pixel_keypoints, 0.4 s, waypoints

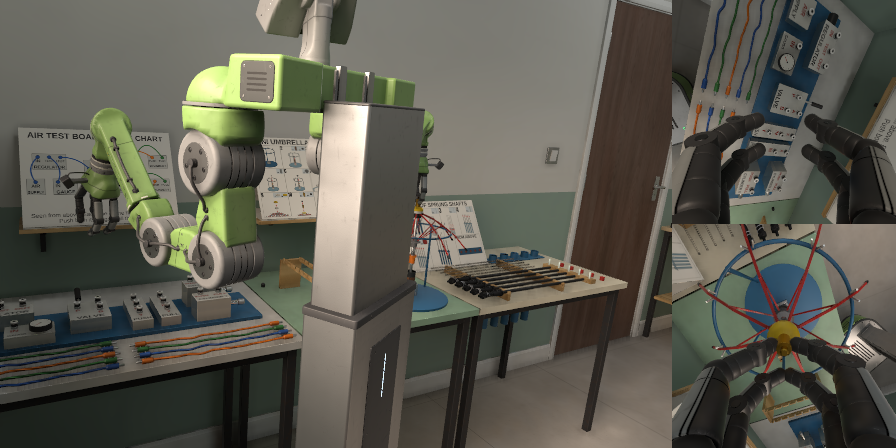R 263 -82 1772, -7 97 22, 15 23 -96, 10, tips 18 -12 146, 18 13 146, -18 6 146, -18 -5 146. L -579 -1 1247, -35 83 44, -68 -55 49, 40, tips 18 28 147, 18 -28 146, -18 -28 147, -18 28 146. Base. Camera 639, 7 -97 -22

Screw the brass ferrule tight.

R581409509579461504575462513t500516492i500476488m500478487r500523486 L267433500253488500264508500t500500500i500500500m500500500r500500500 B500500500
